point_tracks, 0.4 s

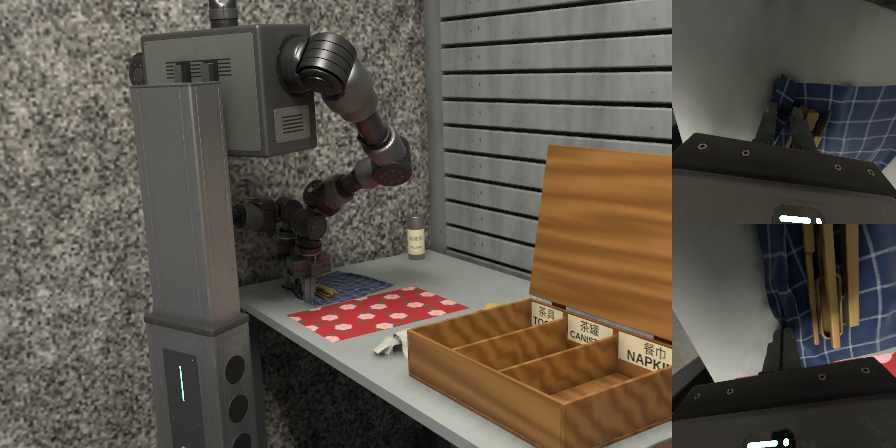R -74 198 2106, -2 94 33, 87 -15 47, 2. L -123 165 2233, 6 98 21, 87 -15 47, 20. Base. Camera 639, -6 -98 -21
0: (307.8, 254.9, 2.066)
1: (304.1, 297.2, 2.100)
2: (311.3, 295.6, 2.111)
10: (289.3, 239.9, 2.209)
11: (298.4, 279.4, 2.243)
12: (285.8, 282.0, 2.224)
base: (0.000, 0.000, 0.000)

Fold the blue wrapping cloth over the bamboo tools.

0: (309.6, 255.4, 2.069)
1: (306.1, 297.6, 2.103)
2: (312.7, 296.1, 2.113)
10: (289.3, 239.9, 2.209)
11: (298.5, 279.4, 2.243)
12: (285.9, 282.0, 2.224)
